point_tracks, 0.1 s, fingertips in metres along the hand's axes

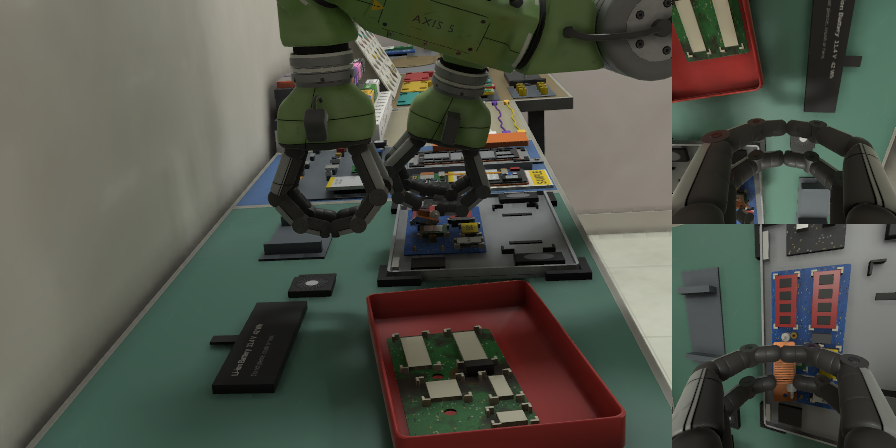R 109 -20 1004, -17 87 46, 98 20 -2, 0, tips 19 -9 126, 18 3 125, -18 17 130, -18 -16 130. L 0 9 831, 8 96 28, -99 4 14, 0, tips 18 9 130, 18 -4 130, -18 -6 130, -18 7 130. Base. Camera 324, -8 -95 -29
0: (449.6, 113.2, 0.948)
1: (417.8, 204.9, 1.004)
2: (434.2, 208.3, 1.003)
3 thumb: (0.019, -0.009, 0.126)
4 index: (0.018, 0.003, 0.125)
5 middle: (-0.018, 0.017, 0.130)
6 ring: (-0.018, -0.016, 0.130)
10: (325.0, 112.1, 0.797)
11: (324.8, 232.8, 0.832)
12: (344.8, 232.1, 0.830)
13 thumb: (0.018, 0.009, 0.130)
14 index: (0.018, -0.004, 0.130)
15 middle: (-0.018, -0.006, 0.130)
16 ring: (-0.018, 0.007, 0.130)
base: (0.000, 0.000, 0.000)

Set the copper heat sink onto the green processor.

0: (445.5, 113.7, 0.948)
1: (418.9, 207.2, 1.002)
2: (435.5, 209.9, 1.001)
3 thumb: (0.019, 0.000, 0.121)
4 index: (0.018, -0.010, 0.116)
5 middle: (-0.018, -0.006, 0.116)
6 ring: (-0.018, 0.007, 0.115)
10: (317.1, 113.9, 0.790)
11: (317.6, 235.3, 0.826)
12: (338.0, 234.5, 0.823)
13 thumb: (0.018, 0.007, 0.130)
14 index: (0.018, -0.002, 0.129)
15 middle: (-0.018, -0.005, 0.129)
16 ring: (-0.018, 0.005, 0.129)
